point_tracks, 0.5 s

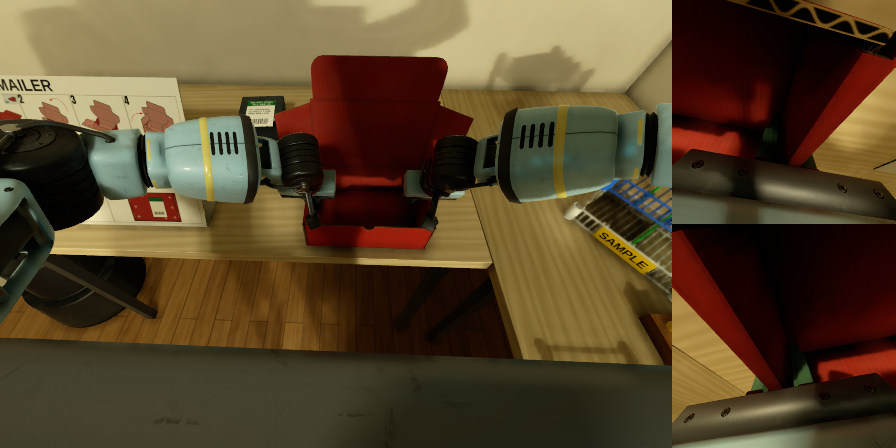R 194 -61 654, 2 17 99, -100 -2 2, 18. L -55 -62 655, 1 18 98, -100 -3 2, 16. Base. Head 2 56. Camera 1334, 0 -56 -83
0: (434.8, 180.9, 0.536)
1: (425.9, 197.3, 0.654)
2: (409.7, 197.0, 0.655)
10: (305.5, 179.3, 0.537)
11: (303.7, 196.2, 0.656)
12: (319.1, 196.7, 0.655)
base: (0.000, 0.000, 0.000)
head: (0.039, 0.971)

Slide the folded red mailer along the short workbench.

0: (436.5, 178.7, 0.524)
1: (430.0, 196.3, 0.642)
2: (407.9, 195.9, 0.643)
10: (304.6, 178.1, 0.529)
11: (299.8, 195.3, 0.648)
12: (321.5, 195.9, 0.647)
